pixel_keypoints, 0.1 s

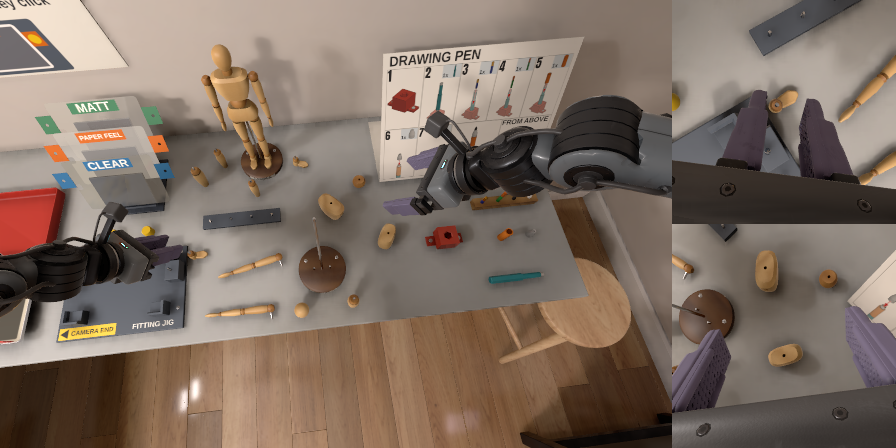R 125 -72 589, -51 3 86, 48 -82 32, 94. L -344 47 664, 30 -10 95, 83 52 -20, 29. Base. Camera 1530, 0 -36 -93

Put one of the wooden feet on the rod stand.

R622424500 L282553524344543520327525519 B500500500
